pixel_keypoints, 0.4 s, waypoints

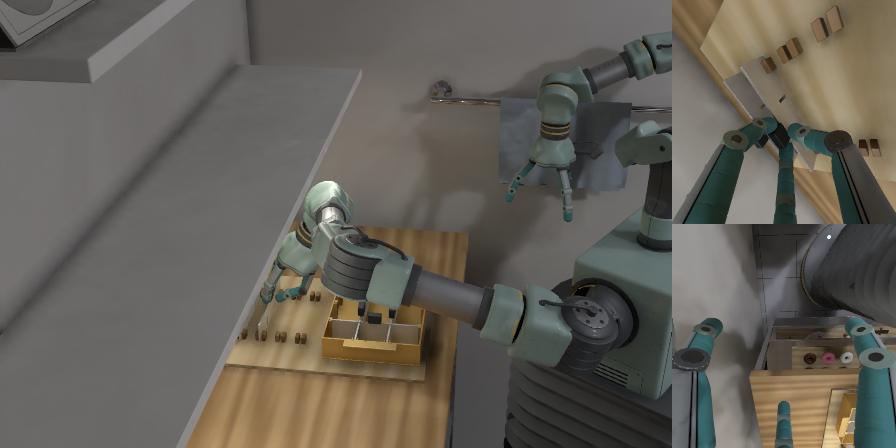R 459 -55 1911, 3 88 48, -67 37 -64, 142, tips 0 -82 147, 71 41 147, -71 41 147. L -124 138 1783, -47 73 50, 87 49 11, 19, tips 0 13 147, 18 -8 152, -19 -7 151. Base. Camera 1911, -3 -87 -48

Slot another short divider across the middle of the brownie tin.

R714385500 L478518488447580487438569487t500500500i484504494m516505494 B500500500
